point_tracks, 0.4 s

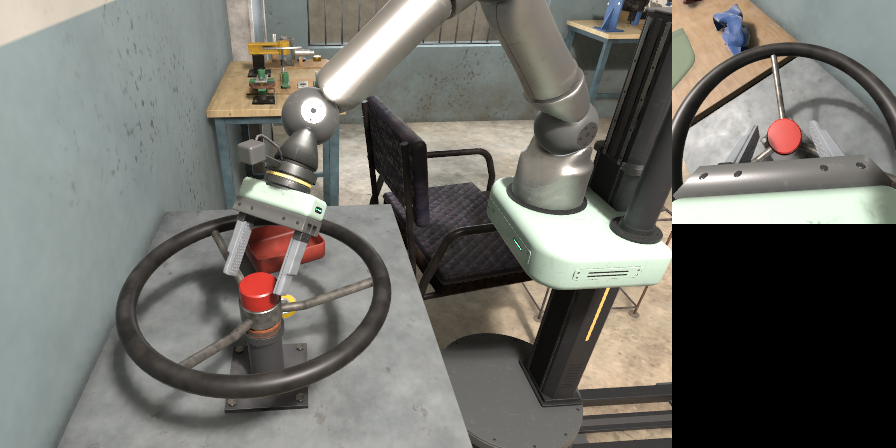R -104 68 612, -31 95 -4, -87 -27 42, 72. Base. Camera 589, 0 -84 -54
0: (284.8, 188.7, 0.617)
1: (284.4, 286.1, 0.593)
2: (228.8, 264.0, 0.631)
base: (0.000, 0.000, 0.000)

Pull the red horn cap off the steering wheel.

0: (285.8, 201.4, 0.627)
1: (285.3, 297.6, 0.603)
2: (230.8, 275.3, 0.641)
